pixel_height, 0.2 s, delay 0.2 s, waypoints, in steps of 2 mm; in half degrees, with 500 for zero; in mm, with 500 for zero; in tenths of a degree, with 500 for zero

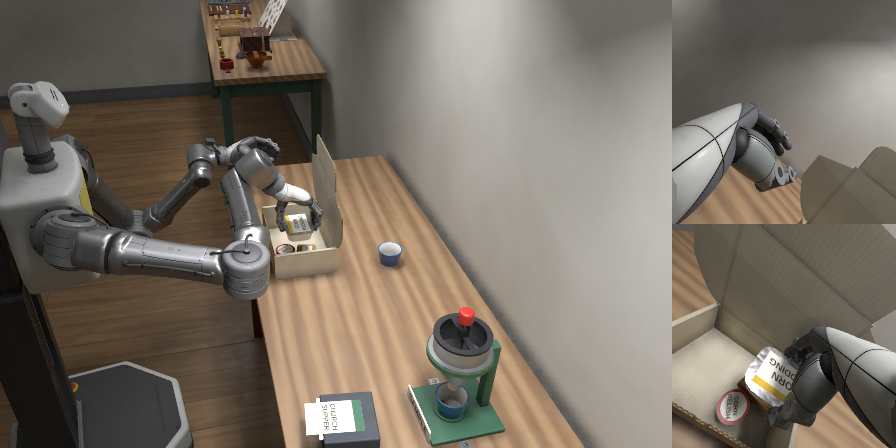R -99 901 1379, 0 100 0, 96 0 27, 72, tips 12 8 134, 25 96 135, 7 95 135, -12 95 131. L -191 832 1675, 91 16 -38, -40 23 -89, 25, tips 15 -30 134, 25 -71 135, 7 -72 136, -11 -72 131. Base. Camera 1832, 1 55 84, 100 -1 0

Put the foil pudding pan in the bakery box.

R294204467500502499485t497512499i500496500m500495500r500497500 L272154500500501501499t500500500i500500500m500500500r500500500 B500500500
